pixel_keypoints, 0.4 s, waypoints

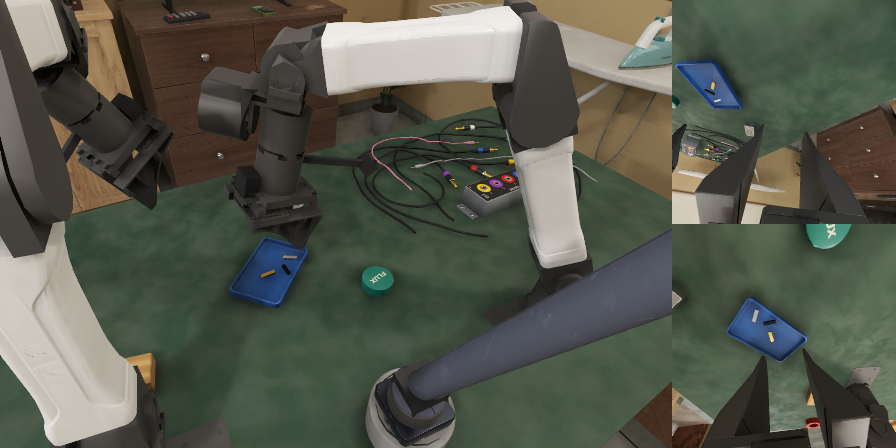R -61 12 590, -22 79 57, 54 58 -60, 44. L -287 -40 584, 26 43 87, -81 -39 43, 46. Camera 1307, 5 -75 -66

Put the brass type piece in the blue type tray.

R474403500448491503470533498
